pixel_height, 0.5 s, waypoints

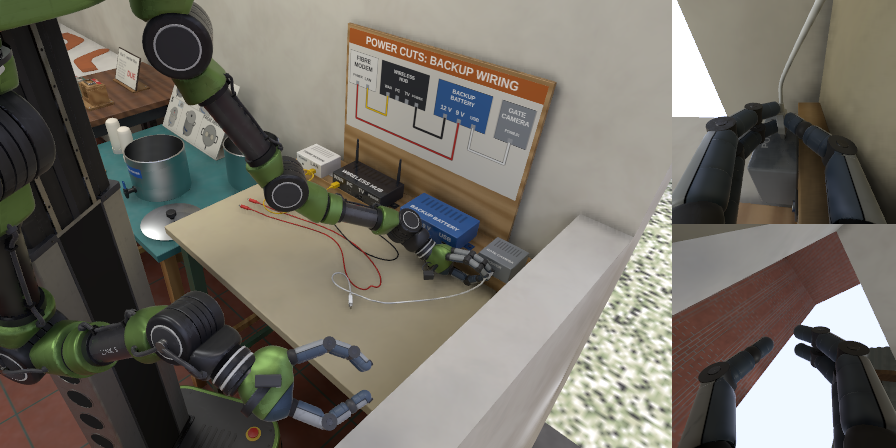R 40 541 374, 99 7 9, -4 -53 85, 22, tips 0 -20 146, 12 19 147, -12 19 147. L 379 809 865, 79 -10 -60, 16 99 4, 2, tips 0 7 144, 12 -13 146, -12 -10 148. Base. Camera 865, 1 61 80, 100 -2 0

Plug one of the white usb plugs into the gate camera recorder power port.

R358379324500500500499t500500500i500499500m500499500 L485270057498499497498t500475485i500521490m500525487 B500500500
